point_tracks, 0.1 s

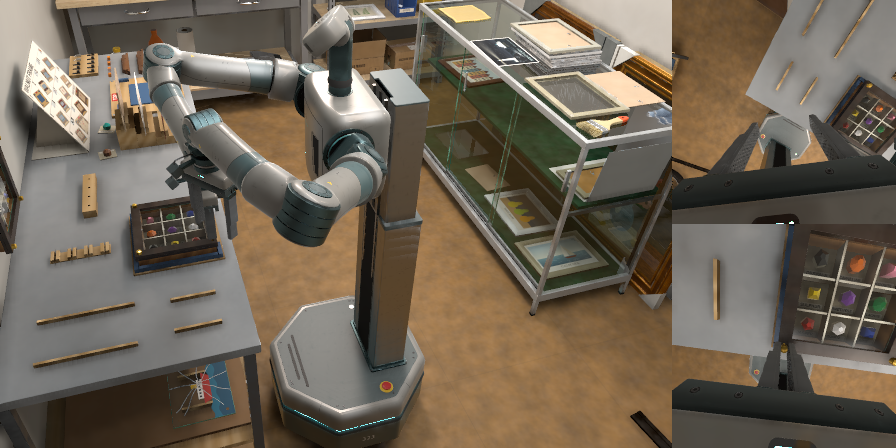R -350 23 1720, -2 78 63, -30 -60 74, 12. L -282 2 1433, -2 78 63, -83 -36 42, 90. Base. Camera 1190, 2 -78 -63
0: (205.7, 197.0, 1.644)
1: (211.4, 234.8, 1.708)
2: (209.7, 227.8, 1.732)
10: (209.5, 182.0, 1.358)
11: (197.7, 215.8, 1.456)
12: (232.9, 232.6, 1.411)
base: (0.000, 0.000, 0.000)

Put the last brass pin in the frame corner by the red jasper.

0: (206.3, 200.0, 1.652)
1: (211.5, 236.2, 1.720)
2: (210.4, 231.8, 1.734)
10: (209.6, 182.1, 1.358)
11: (197.7, 215.8, 1.456)
12: (233.0, 232.6, 1.411)
